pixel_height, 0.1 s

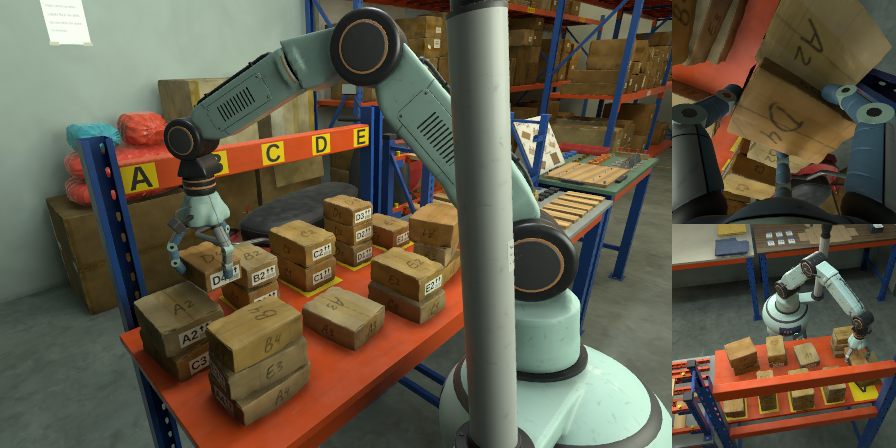R -261 361 719, -1 100 0, -74 0 67, 95, tips 0 -59 147, 49 26 147, -47 25 147. Base. Camera 545, -1 37 93, 100 2 0

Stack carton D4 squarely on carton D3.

R234247193500501499485t500505501i488495500m512496499 B500500500
